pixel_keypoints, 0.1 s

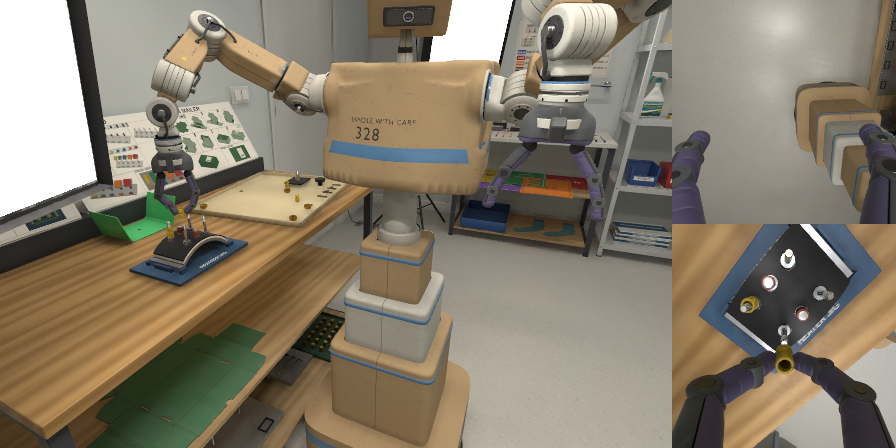R -387 -37 962, 2 92 38, 97 -11 21, 10, tips 0 -13 145, 0 13 146. L 312 -29 585, 2 92 38, -90 -15 41, 126, tips 0 75 146, 0 -74 147. Base. Camera 485, -2 -93 -38

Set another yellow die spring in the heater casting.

R337411505342482506350480504t500512495i500483492 L718350500 B500500500
